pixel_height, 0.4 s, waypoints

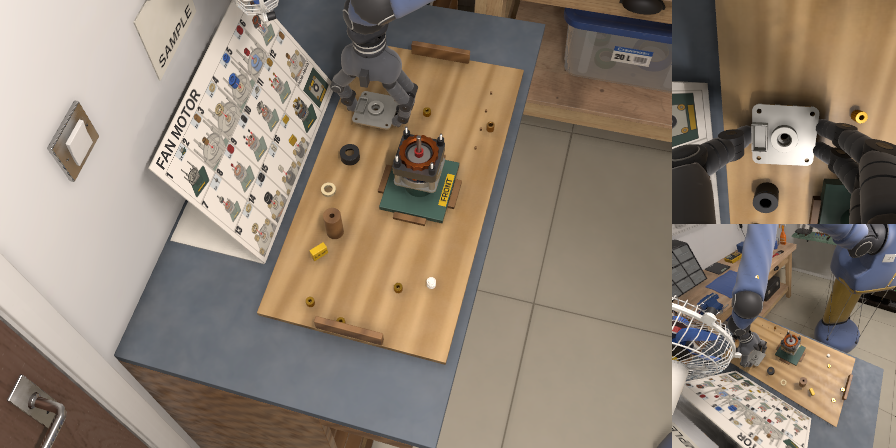R -50 1290 989, 0 100 0, 95 0 -31, 72, tips 0 -47 176, 15 47 178, -15 47 178. Base. Camera 1330, -9 87 49, 100 10 0

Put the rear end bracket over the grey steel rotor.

R376096089500500500485t500521496i500483498m500483498 B500500500
